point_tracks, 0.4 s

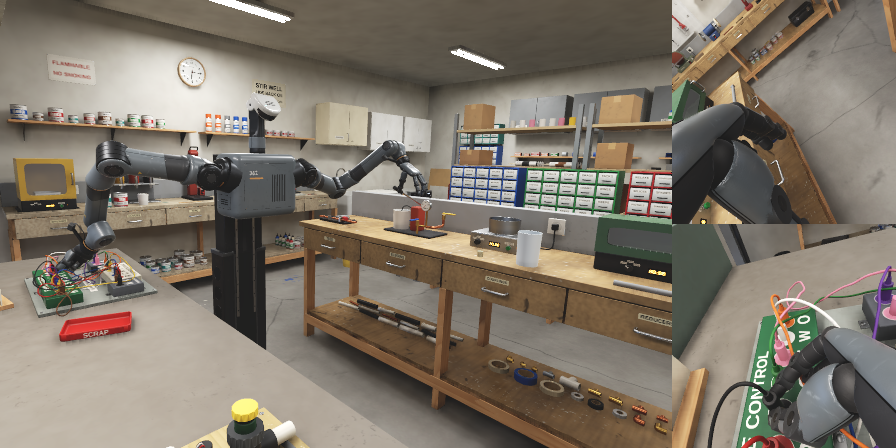R -1018 174 1403, -57 73 -38, -50 6 87, 1, tips 15 34 123, 24 58 125, 6 45 63, -14 43 56. L 342 -150 1781, -2 99 17, -68 -14 72, 96, tips 17 13 122, 29 -106 123, 6 -107 125, -18 -107 121. Base. Camera 503, 2 -99 -17
0: (82.4, 246.0, 1.449)
1: (55.1, 270.9, 1.394)
2: (55.9, 270.6, 1.413)
3: (0.015, 0.034, 0.123)
4: (0.024, 0.058, 0.125)
5: (0.006, 0.045, 0.063)
6: (-0.014, 0.043, 0.056)
10: (410.3, 164.3, 1.761)
11: (398.8, 189.6, 1.823)
12: (419.4, 191.5, 1.740)
13: (0.017, 0.013, 0.122)
14: (0.029, -0.106, 0.123)
15: (0.006, -0.107, 0.125)
16: (-0.018, -0.107, 0.121)
base: (0.000, 0.000, 0.000)

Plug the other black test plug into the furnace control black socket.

0: (82.4, 247.3, 1.449)
1: (55.1, 272.3, 1.395)
2: (55.8, 272.0, 1.412)
3: (0.018, 0.041, 0.121)
4: (0.023, 0.049, 0.122)
10: (410.3, 164.3, 1.761)
11: (398.8, 189.6, 1.823)
12: (419.5, 191.5, 1.740)
